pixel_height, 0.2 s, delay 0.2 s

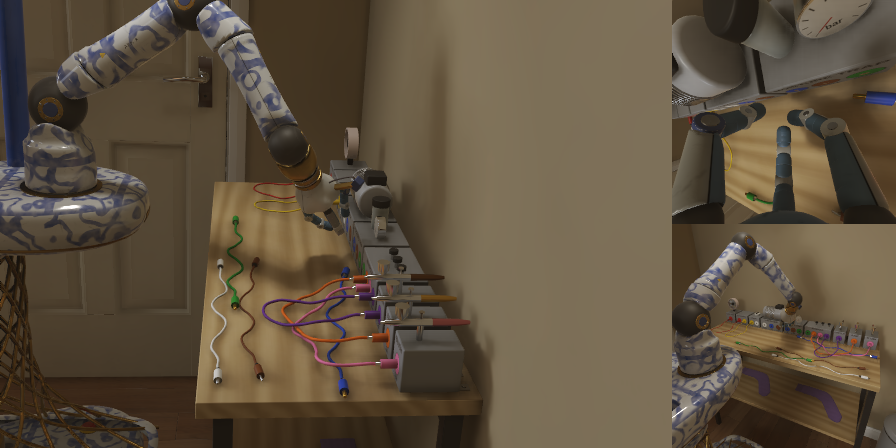R 36 583 1555, 40 78 48, -52 63 -58, 24, tips 0 -32 146, 11 7 147, -12 7 147. Base. Camera 660, 2 35 94, 100 -6 0

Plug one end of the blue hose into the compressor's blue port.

R341243068496481503499t500499501i500500500m500500500 B500500500
